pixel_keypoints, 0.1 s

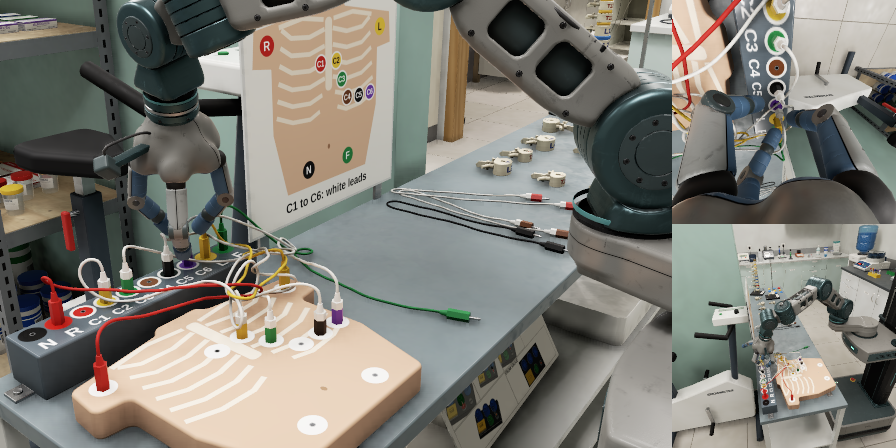R -192 -2 897, -5 77 63, -13 -64 76, 147, tips 0 -47 157, 17 0 157, 0 119 142, -18 0 158. Base. Camera 459, 0 -92 -39

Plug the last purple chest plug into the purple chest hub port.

R342329476348520476352399479t500500500i500500500r500500500 B500500500
